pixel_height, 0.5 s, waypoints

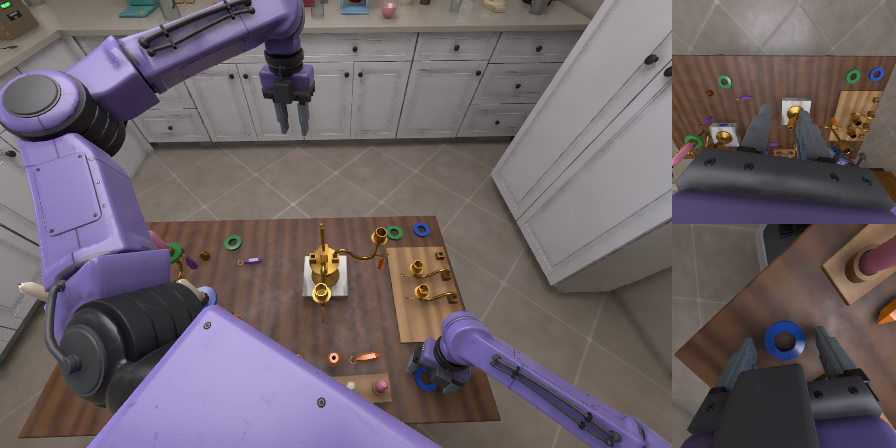R 223 720 61, -11 97 -23, -89 0 45, 80. L -93 342 514, 0 100 -1, 99 0 -15, 35. Base. Head 29 54. Camera 747, 0 81 58, 100 0 0

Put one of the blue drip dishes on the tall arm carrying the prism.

R426377017500500500500 L294126405 B500500500 E499500
